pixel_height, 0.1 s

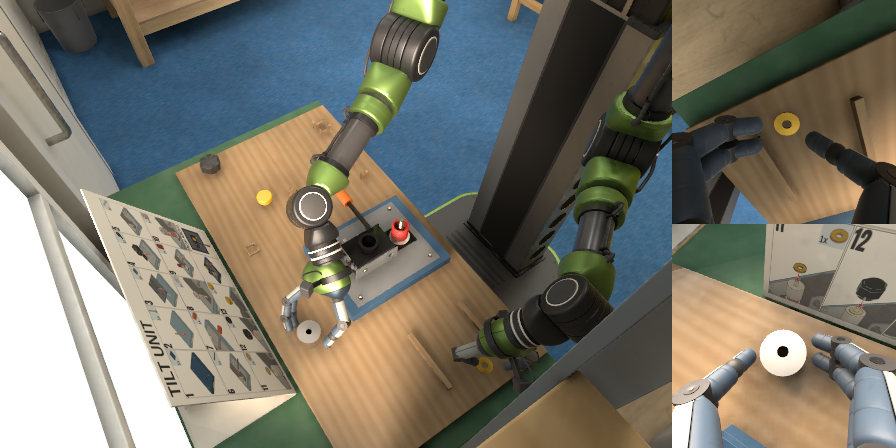R -80 851 328, -31 75 -59, -89 0 46, 59, tips 0 -39 145, 12 37 146, -12 37 147. L 241 852 266, -1 100 0, -100 -1 -4, 40, tips 0 29 130, 12 -28 130, -12 -28 130. Base. Camera 886, -3 83 56, 100 4 0

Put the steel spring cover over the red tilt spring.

R309330035500500500498t500502500i500498500m500498500 L488361034500500500499t500500500i500501500m500501500 B500500500
